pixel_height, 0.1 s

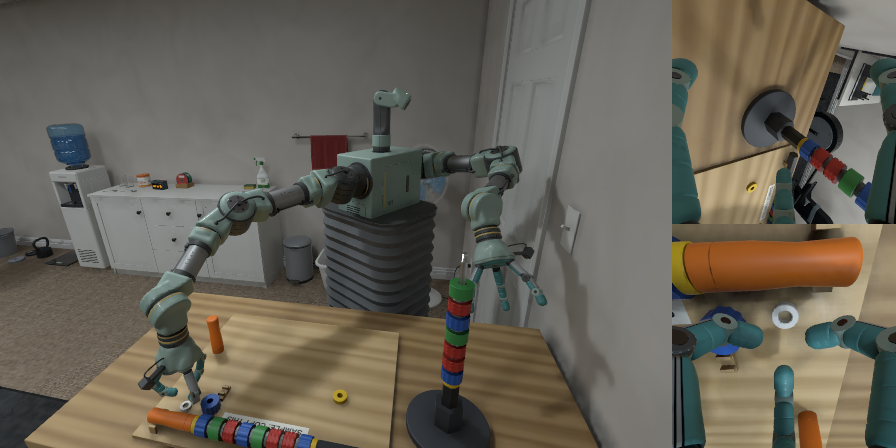R -366 626 592, -1 100 0, -70 -1 71, 38, tips 0 -27 133, 24 14 133, -23 13 133. L 369 458 657, 6 78 -63, 56 -55 -62, 142, tips 0 82 147, 71 -41 147, -71 -41 147. Base. Camera 671, -1 35 94, 100 4 0

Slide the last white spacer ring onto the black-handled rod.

R187398027t500500500i500500500m500500500 L503304212m500500500 B500500500
